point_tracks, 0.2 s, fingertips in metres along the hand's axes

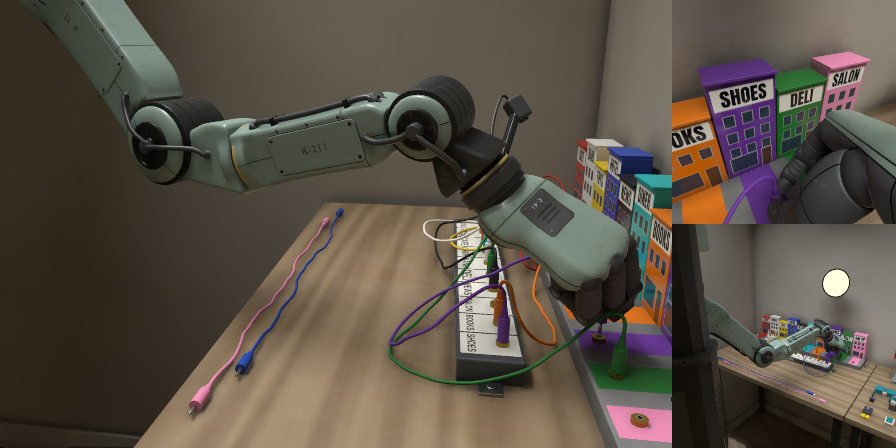R 272 83 647, 42 71 57, 57 28 -77, 0, tips 19 44 148, 22 70 150, 8 54 76, -13 51 68. Base. Camera 330, -1 -96 -28
0: (574.7, 220.2, 0.579)
1: (589.2, 299.4, 0.655)
2: (606.5, 306.7, 0.639)
3 thumb: (0.019, 0.044, 0.148)
4 index: (0.022, 0.070, 0.150)
5 middle: (0.008, 0.054, 0.076)
6 ring: (-0.013, 0.051, 0.068)
base: (0.000, 0.000, 0.000)

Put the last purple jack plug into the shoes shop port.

0: (574.1, 225.4, 0.581)
1: (588.6, 303.8, 0.657)
2: (605.9, 311.2, 0.641)
3 thumb: (0.020, 0.048, 0.146)
4 index: (0.023, 0.065, 0.148)
5 middle: (0.008, 0.053, 0.076)
6 ring: (-0.013, 0.052, 0.068)
